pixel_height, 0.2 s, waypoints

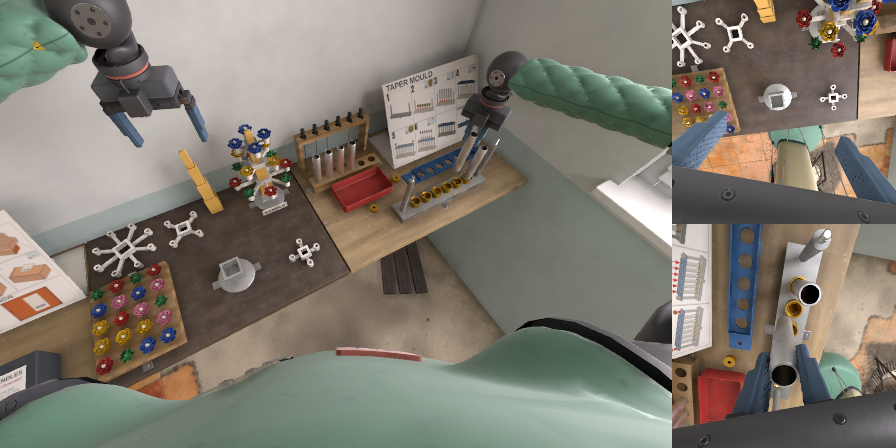R 409 607 670, 0 100 0, 78 0 -63, 25. L -311 375 422, 0 100 0, 99 0 12, 110. Base. Camera 840, 0 85 52, 100 0 0

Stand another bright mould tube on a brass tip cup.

R473150191501501500475 L169136464500500500500 B500500500
